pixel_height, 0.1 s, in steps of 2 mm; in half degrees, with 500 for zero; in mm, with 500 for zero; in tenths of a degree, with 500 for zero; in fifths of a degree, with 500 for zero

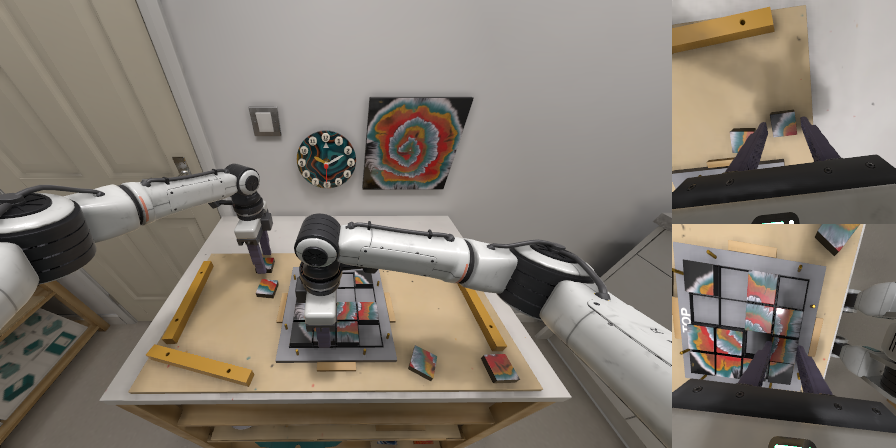R -24 477 242, 0 100 0, 0 0 -100, 45. L -211 486 452, 0 100 0, -3 0 100, 62. Base. Head 0 38. Camera 1369, 0 61 79, 100 0 0

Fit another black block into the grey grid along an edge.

R324329444500500500492 L263260439500500500500 B500500500 E499500
